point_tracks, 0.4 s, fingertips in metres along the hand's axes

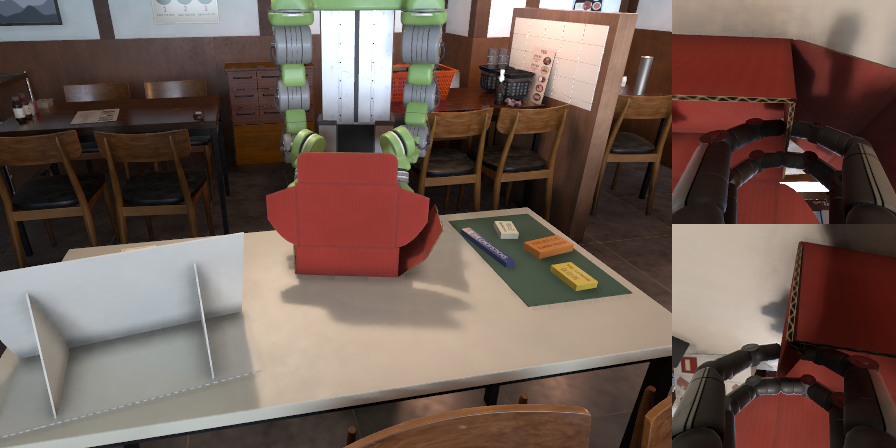R -91 29 1216, -7 95 -31, 99 10 10, 5, tips 19 -8 130, 18 13 130, -18 2 125, -18 -10 125. L 152 47 1210, -2 100 -7, 100 2 -6, 0, tips 18 8 130, 18 -6 130, -18 -6 129, -18 5 128. Base. Camera 622, -1 -90 -44
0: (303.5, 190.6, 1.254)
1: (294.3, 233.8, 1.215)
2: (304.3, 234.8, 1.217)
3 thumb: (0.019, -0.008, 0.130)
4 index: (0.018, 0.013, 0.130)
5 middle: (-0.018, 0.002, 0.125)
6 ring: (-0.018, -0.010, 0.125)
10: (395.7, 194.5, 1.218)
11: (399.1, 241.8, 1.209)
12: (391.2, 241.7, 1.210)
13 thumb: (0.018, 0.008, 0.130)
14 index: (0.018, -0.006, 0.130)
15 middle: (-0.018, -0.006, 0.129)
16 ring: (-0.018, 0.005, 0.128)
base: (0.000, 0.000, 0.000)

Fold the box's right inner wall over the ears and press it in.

0: (305.8, 201.4, 1.266)
1: (296.9, 245.1, 1.233)
2: (304.5, 246.2, 1.237)
3 thumb: (0.019, 0.004, 0.121)
4 index: (0.018, -0.007, 0.116)
5 middle: (-0.018, -0.016, 0.115)
6 ring: (-0.018, 0.014, 0.116)
10: (395.4, 198.0, 1.221)
11: (398.8, 245.2, 1.214)
12: (390.9, 245.1, 1.215)
13 thumb: (0.018, -0.001, 0.124)
14 index: (0.018, 0.008, 0.122)
15 middle: (-0.018, 0.007, 0.122)
16 ring: (-0.018, -0.007, 0.122)
